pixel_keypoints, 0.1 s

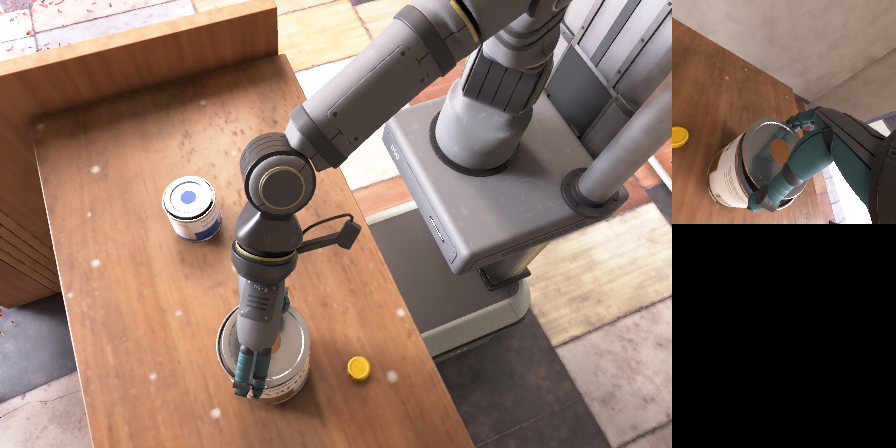R -78 135 608, -5 47 88, -24 85 -47, 81, tips 13 -18 99, 18 94 102, 4 94 103. Camera 735, 5 -45 -89

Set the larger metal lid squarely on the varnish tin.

R419621500t499503501i499493503m501495501
